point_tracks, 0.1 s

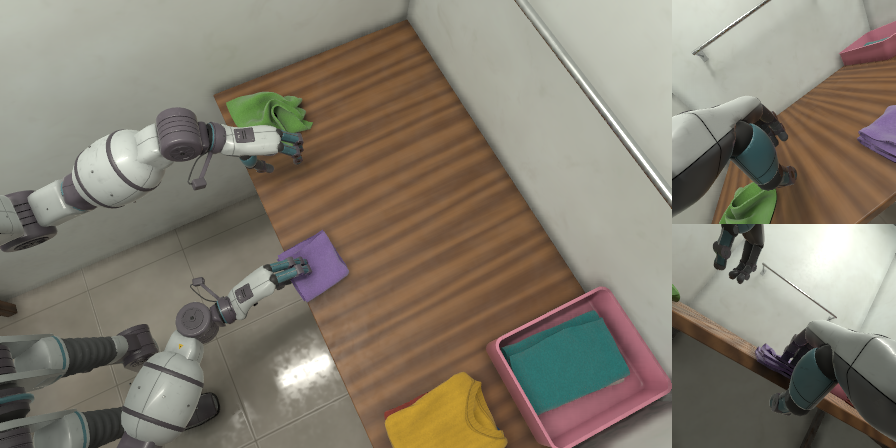R -103 123 1174, 71 -12 69, 55 -51 -66, 60, tips 21 18 153, 30 98 154, 6 98 154. L -128 -145 1116, 33 23 91, -91 34 24, 50, tips 22 -23 153, 30 -93 154, 6 -93 154. Base. Camera 1148, 0 -33 -94
0: (252.6, 283.1, 1.091)
1: (285.3, 280.0, 1.201)
2: (301.4, 265.5, 1.148)
3: (0.021, 0.018, 0.153)
4: (0.030, 0.098, 0.154)
5: (0.006, 0.098, 0.154)
10: (255.6, 141.0, 1.006)
11: (267.4, 166.4, 1.124)
12: (293.6, 155.5, 1.107)
13: (0.022, -0.023, 0.153)
14: (0.030, -0.093, 0.154)
15: (0.006, -0.093, 0.154)
base: (0.000, 0.000, 0.000)

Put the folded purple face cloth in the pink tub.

0: (251.9, 283.4, 1.089)
1: (285.0, 279.8, 1.197)
2: (300.3, 266.2, 1.148)
3: (0.021, 0.021, 0.153)
4: (0.030, 0.095, 0.154)
5: (0.006, 0.095, 0.154)
10: (255.7, 141.0, 1.006)
11: (267.4, 166.4, 1.124)
12: (293.8, 155.4, 1.107)
